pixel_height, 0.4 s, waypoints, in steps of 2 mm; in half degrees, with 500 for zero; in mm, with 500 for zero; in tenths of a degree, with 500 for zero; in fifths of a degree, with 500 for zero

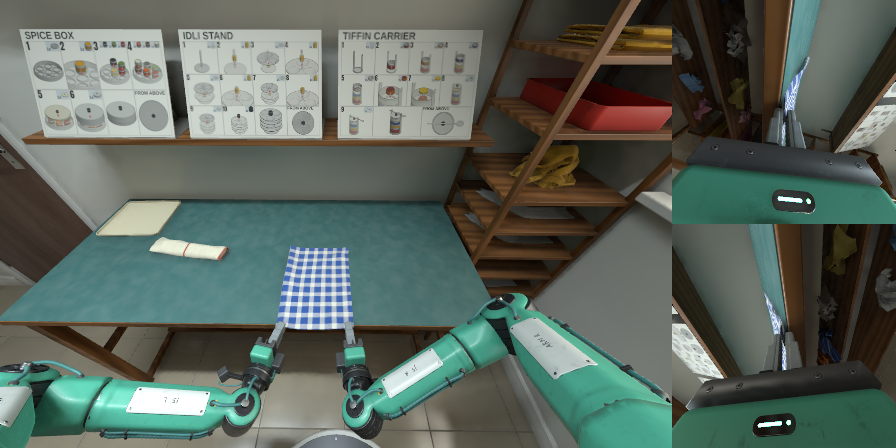R 36 681 306, -10 22 97, 4 97 -22, 7. L -158 679 306, 21 22 95, 4 -97 22, 6. Base. Head 0 42. Camera 1470, 0 67 74, 100 0 0

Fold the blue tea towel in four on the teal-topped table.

R348328393500500500495 L280328394500500501495 B500500500
